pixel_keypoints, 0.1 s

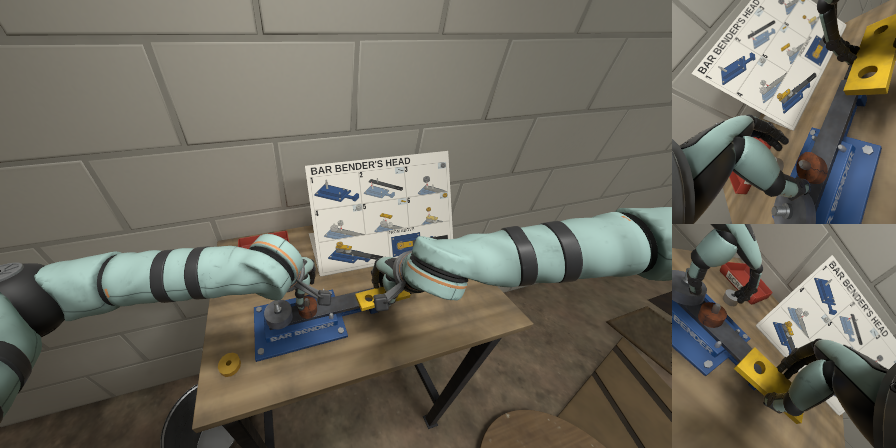R 96 139 512, 0 79 61, -26 -59 76, 30, tips 13 19 105, 19 61 106, 4 62 105. L -63 142 532, -1 79 61, -17 60 -78, 52, tips 13 -7 105, 18 -72 106, 3 -72 105. Base. Camera 548, 0 -79 -61

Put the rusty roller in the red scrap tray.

R555537498551612510543591488t502522493i499485496m500493498 L465540506464625501474580509t500500500i500500500m500500500 B500500500
